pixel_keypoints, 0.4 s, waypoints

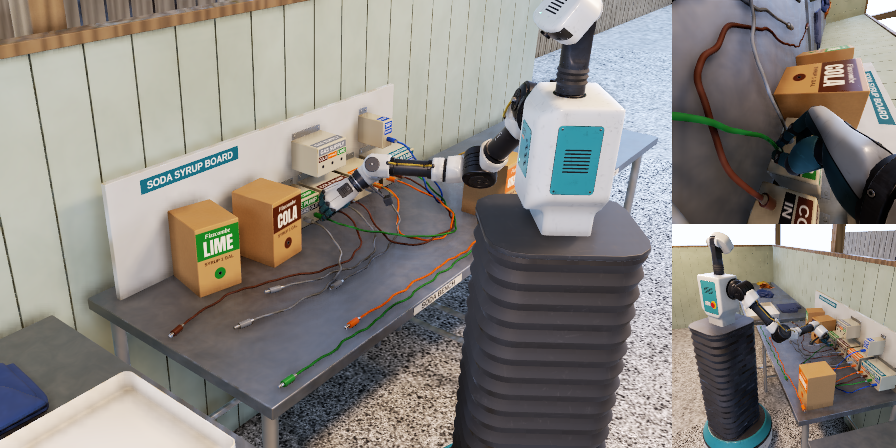R -34 -24 2287, -50 51 70, -64 33 -69, 0, tips 18 35 124, 19 53 126, 6 45 63, -10 42 56, -22 42 51. Base. Camera 1053, 1 -90 -44

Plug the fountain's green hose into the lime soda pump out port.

R504452503486480503482484503t499516494i500484493m500500501r500500501l500500501 B500500500
